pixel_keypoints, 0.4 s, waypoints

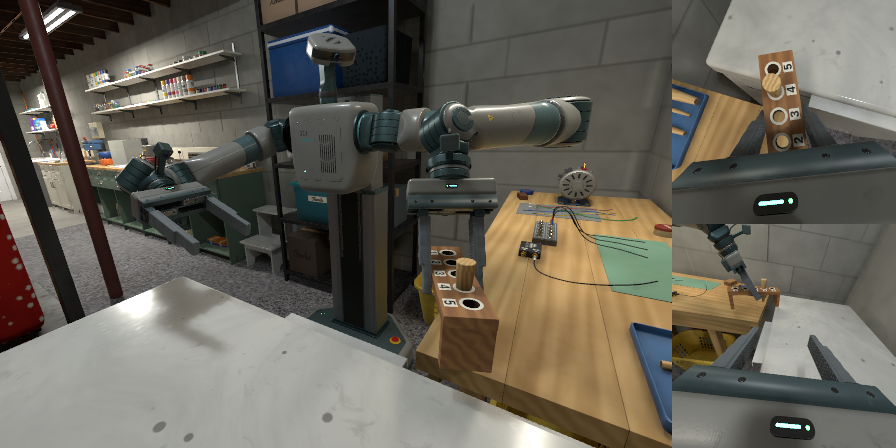R -199 20 521, 79 44 -42, -56 27 -78, 92. L 173 95 453, -5 98 -21, -98 -1 17, 60. Camera 325, -5 -95 -30

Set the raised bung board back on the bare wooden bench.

R344473500 L688470509647569570697588506
